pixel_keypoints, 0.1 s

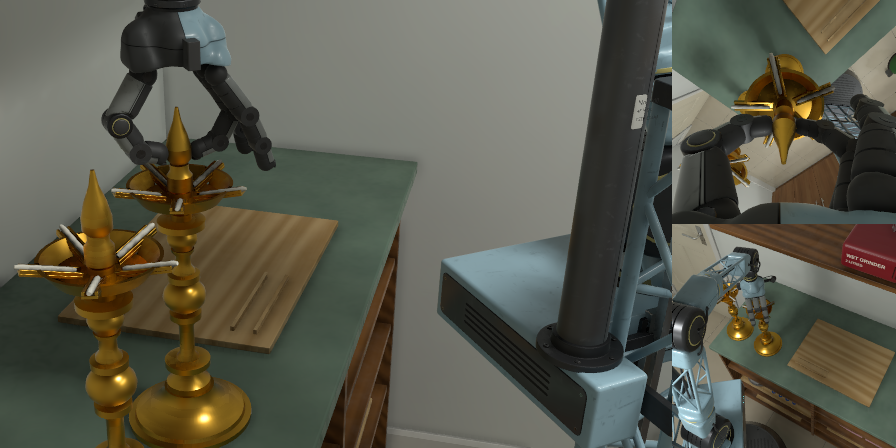R -182 -77 1068, -3 90 43, 88 -17 43, 24, tips 0 -25 158, 30 95 176, 0 23 160, -30 96 176. Base. Camera 756, 3 -90 -43

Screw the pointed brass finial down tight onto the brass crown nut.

R340248499324404498363395501t500499500i500500500m500499500r500500500 B500500500
